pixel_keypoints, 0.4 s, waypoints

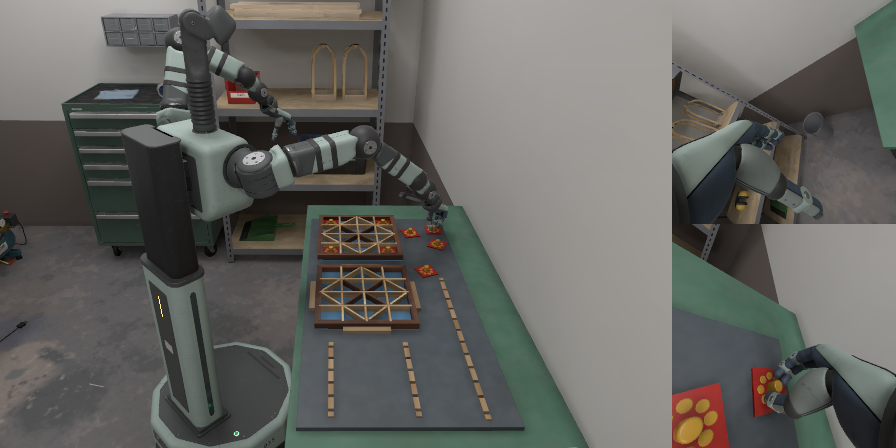R 334 7 1653, 0 87 50, 69 -36 63, 19, tips 13 24 104, 20 56 105, 6 56 105, -8 34 54. L -192 -327 1790, -1 88 48, -70 34 -63, 81, tips 13 10 103, 18 -89 104, 3 -89 105, -11 -90 102. Base. Camera 834, 1 -88 -48

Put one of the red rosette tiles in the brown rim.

R600455500594503502598499498t500503501i500496500m499495501r500500501 L446319500437372500458363500
